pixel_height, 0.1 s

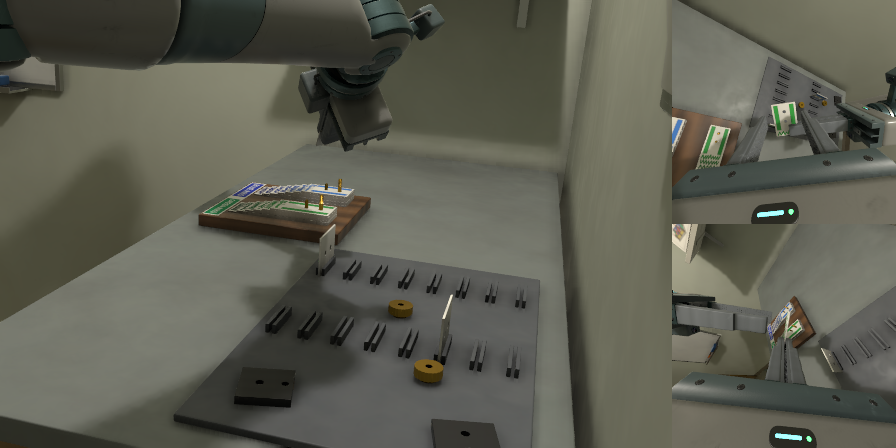R 3 159 876, -9 52 85, 41 80 -44, 1. L 17 122 920, 41 80 -43, 9 -51 -86, 63. Base. Camera 338, 2 30 95, 100 -6 0

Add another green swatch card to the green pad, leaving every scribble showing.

R329129179501500500499 L343094216500500500500 B500500500
